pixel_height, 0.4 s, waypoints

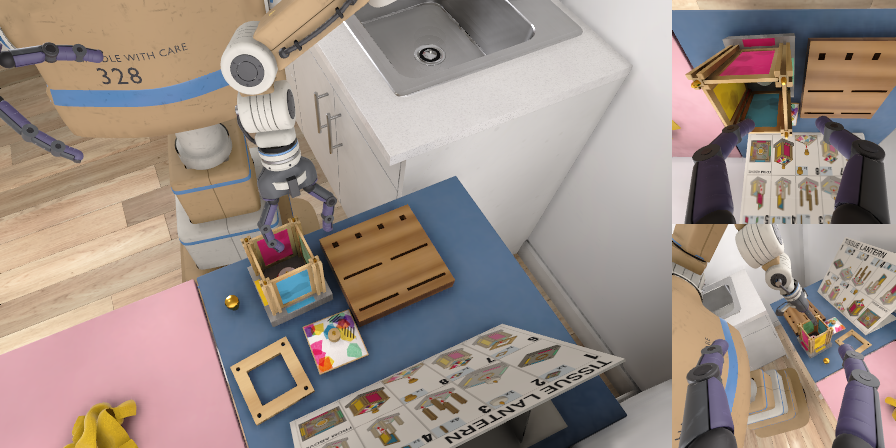R -351 443 462, 82 56 11, -4 23 -97, 126, tips 0 -74 146, 0 74 147. L -85 699 405, 12 94 -32, 90 3 43, 72, tips 0 46 146, 0 -43 147. Base. Camera 872, -3 85 52, 100 4 0

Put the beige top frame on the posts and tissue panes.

R081102428500500500500 L287249192500501500552t500526500i500473500 B500500500
